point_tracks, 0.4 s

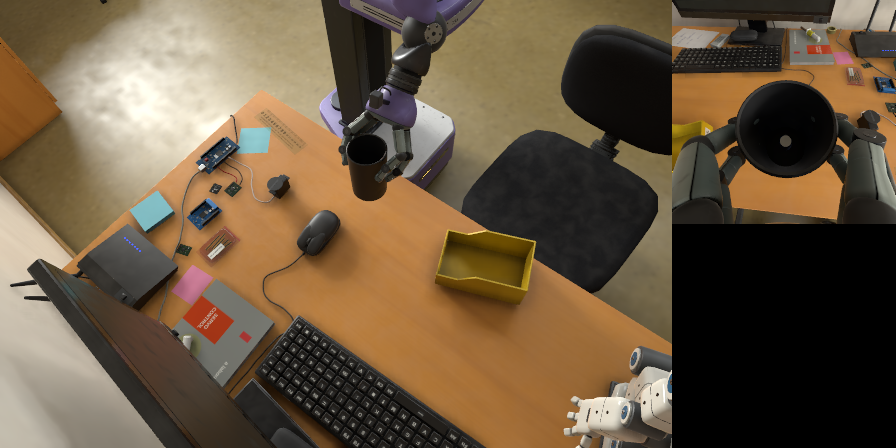R 60 -106 919, -36 88 32, -81 -46 37, 56, tips 19 -34 146, 18 38 146, -18 41 147, -18 -37 146. Camera 923, -13 -47 -87
0: (392.9, 104.3, 0.881)
1: (384.7, 174.5, 0.905)
2: (350.7, 157.4, 0.933)
3: (0.019, -0.034, 0.146)
4: (0.018, 0.038, 0.146)
5: (-0.018, 0.041, 0.147)
6: (-0.018, -0.037, 0.146)

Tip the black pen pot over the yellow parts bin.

0: (395.7, 105.8, 0.879)
1: (383.6, 174.4, 0.904)
2: (356.5, 160.6, 0.928)
3: (0.018, -0.010, 0.139)
4: (0.018, 0.000, 0.135)
5: (-0.018, 0.003, 0.136)
6: (-0.018, 0.000, 0.135)
